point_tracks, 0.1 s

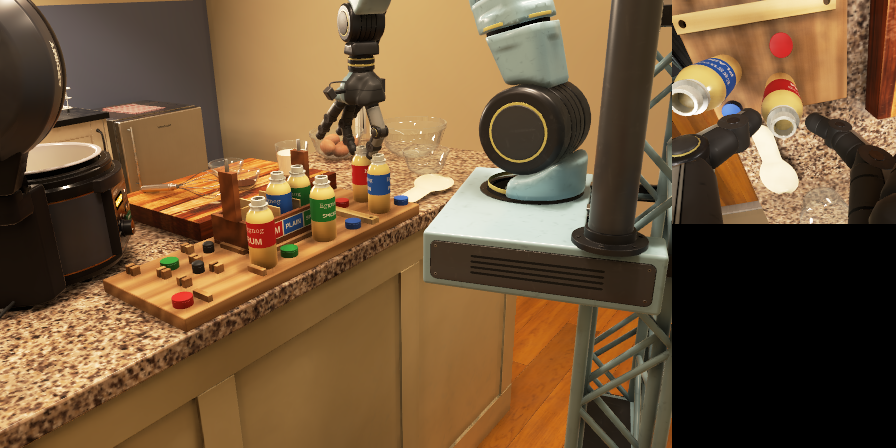R 60 -177 1394, 2 92 38, -59 -30 75, 44, tips 0 -35 176, 30 125 157, 0 33 178, -30 125 156. Camera 470, -5 -94 -34
0: (360.4, 94.6, 1.348)
1: (369.6, 149.5, 1.370)
2: (352.4, 144.0, 1.418)
3: (0.000, -0.035, 0.176)
4: (0.030, 0.125, 0.157)
5: (0.000, 0.033, 0.178)
6: (-0.030, 0.125, 0.156)

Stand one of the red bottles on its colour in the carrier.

0: (360.8, 95.8, 1.349)
1: (369.8, 150.7, 1.370)
2: (352.6, 145.0, 1.419)
3: (0.000, -0.036, 0.176)
5: (0.000, 0.032, 0.178)
